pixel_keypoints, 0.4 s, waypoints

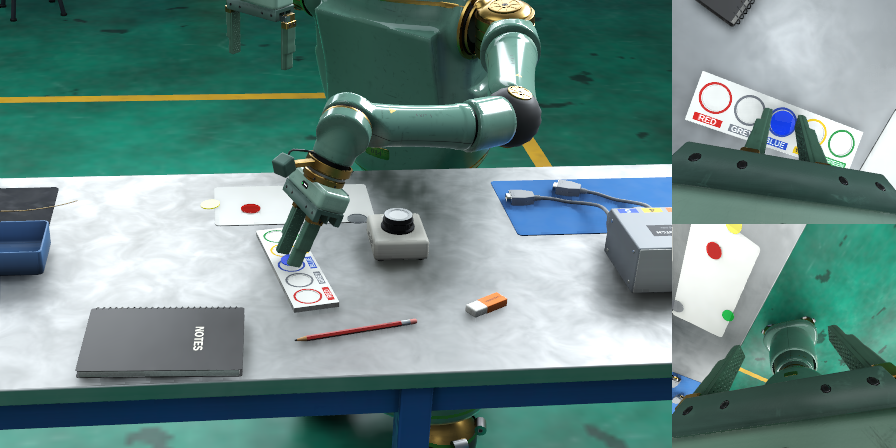R -130 -292 1923, -3 88 47, -78 -31 55, 110. L -67 41 1657, -40 88 27, -43 -43 79, 31. Camera 839, 3 -88 -46

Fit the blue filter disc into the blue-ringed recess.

R424146500 L486439502445531505463561498
